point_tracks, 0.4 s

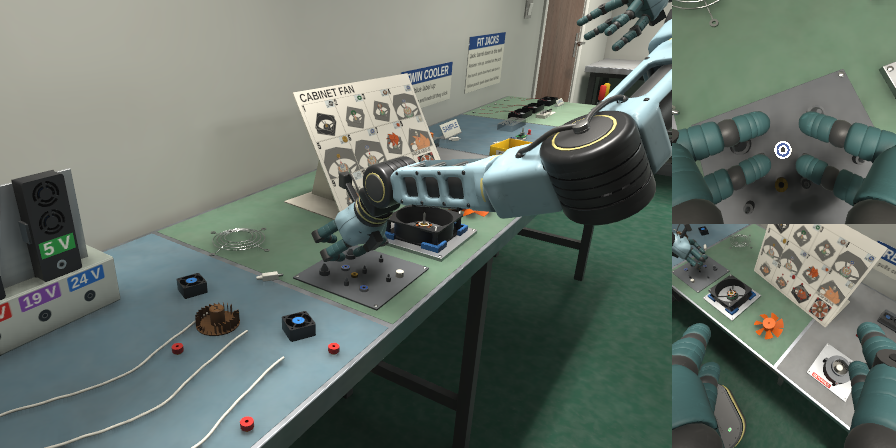R 557 -404 1141, -80 54 27, -2 -47 88, 112, tips 19 -66 131, 19 66 131, -19 66 131, -19 -66 131. L 11 47 977, -33 49 80, 86 -20 48, 18, tips 19 17 109, 19 -17 109, -19 -17 109, -19 17 109. Base. Camera 462, 0 -92 -39
0: (653.6, -5.3, 1.109)
1: (614.2, 36.9, 1.083)
2: (585.7, 26.9, 1.199)
3: (0.019, -0.066, 0.131)
4: (0.019, 0.066, 0.131)
5: (-0.019, 0.066, 0.131)
6: (-0.019, -0.066, 0.131)
10: (366.0, 215.5, 0.880)
11: (349.9, 246.7, 0.986)
12: (331.9, 251.5, 0.968)
13: (0.019, 0.017, 0.109)
14: (0.019, -0.017, 0.109)
15: (-0.019, -0.017, 0.109)
16: (-0.019, 0.017, 0.109)
base: (0.000, 0.000, 0.000)

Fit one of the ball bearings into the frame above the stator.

0: (653.3, -5.2, 1.109)
1: (613.9, 37.0, 1.083)
2: (585.4, 27.0, 1.199)
10: (363.2, 225.9, 0.893)
11: (347.5, 255.6, 0.998)
12: (329.9, 260.4, 0.981)
14: (0.019, -0.018, 0.108)
15: (-0.019, -0.017, 0.108)
